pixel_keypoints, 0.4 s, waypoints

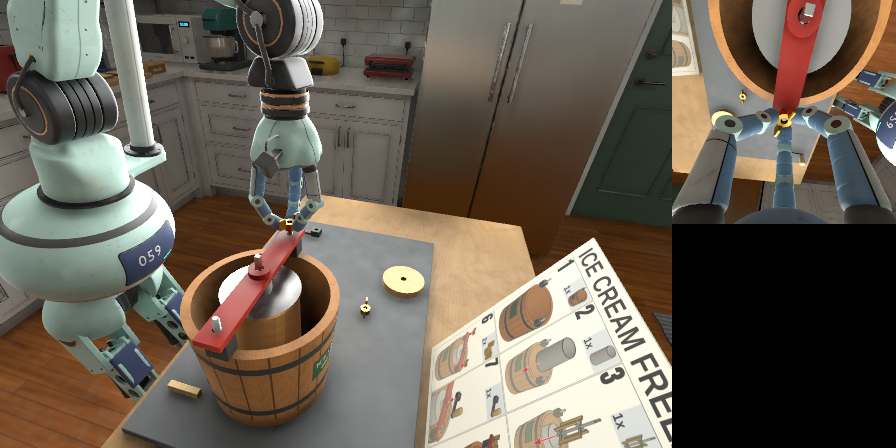R -67 -8 515, -2 87 49, -80 -31 51, 12, tips 0 -15 146, 13 8 146, -10 6 146. Base. Camera 499, 2 -85 -53

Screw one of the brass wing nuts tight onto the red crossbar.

R452376504457501506452492503t501511495i486490492m509496496
